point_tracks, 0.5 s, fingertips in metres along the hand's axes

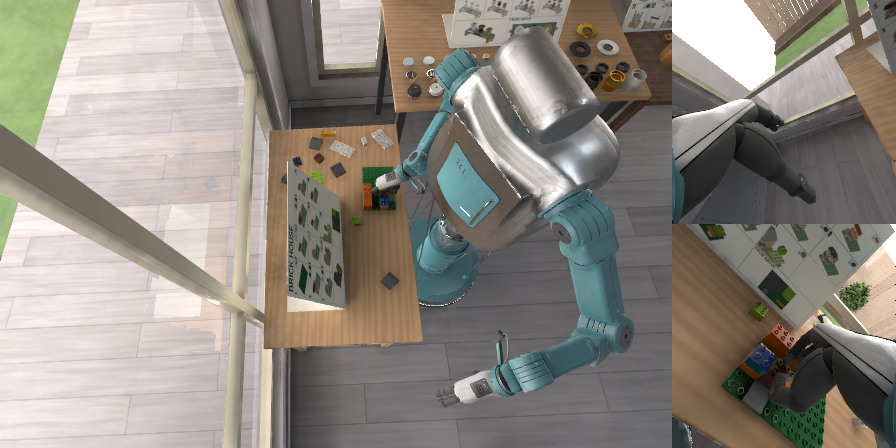R 186 -116 1433, 2 38 92, -100 5 0, 8, tips 18 31 106, 18 62 108, 7 44 64. L 318 417 956, 2 37 93, 89 -43 15, 96, tips 15 12 123, 21 -106 124, 4 -106 125. Base. Camera 1332, -2 -37 -93
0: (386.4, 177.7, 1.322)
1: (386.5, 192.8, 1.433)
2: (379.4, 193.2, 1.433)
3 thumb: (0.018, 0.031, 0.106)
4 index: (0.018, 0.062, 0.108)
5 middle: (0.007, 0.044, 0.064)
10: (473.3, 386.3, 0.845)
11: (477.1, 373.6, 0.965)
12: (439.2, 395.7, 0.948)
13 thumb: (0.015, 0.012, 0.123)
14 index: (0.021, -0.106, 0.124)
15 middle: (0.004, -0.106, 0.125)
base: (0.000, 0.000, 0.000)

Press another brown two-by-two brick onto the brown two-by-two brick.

0: (386.6, 177.9, 1.326)
1: (385.9, 192.9, 1.437)
2: (380.7, 193.2, 1.437)
3 thumb: (0.018, 0.033, 0.106)
4 index: (0.018, 0.060, 0.106)
10: (473.0, 386.2, 0.845)
11: (476.8, 373.5, 0.965)
12: (439.0, 395.7, 0.948)
